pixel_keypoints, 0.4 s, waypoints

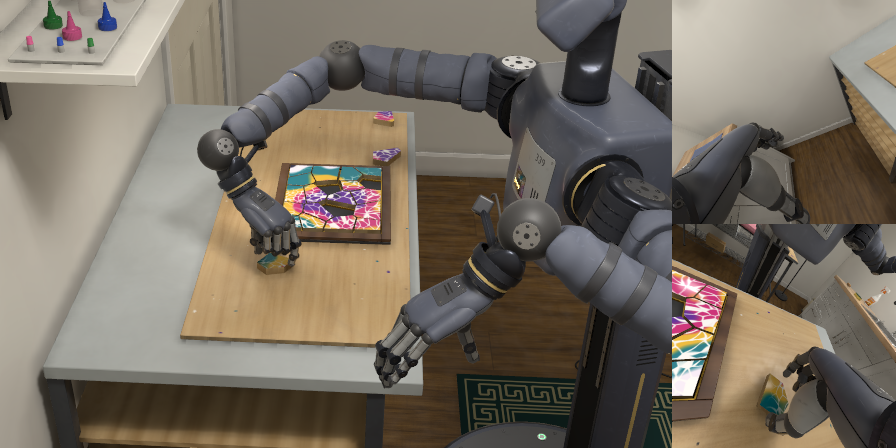R -112 55 1728, -1 84 54, 86 28 -42, 38, tips 15 10 124, 14 83 125, 6 44 74, -10 41 66, -21 39 60. L 117 173 1187, -1 84 54, 98 -10 17, 96, tips 15 12 123, 21 -106 124, 4 -106 125, -13 -107 122, -28 -104 102. Base. Camera 1867, 1 -84 -54

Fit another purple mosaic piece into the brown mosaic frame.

R436468504427544503450556505t500504500i500496500m500500500r500500500l500499500 L597587500634692500547709500 B500500500
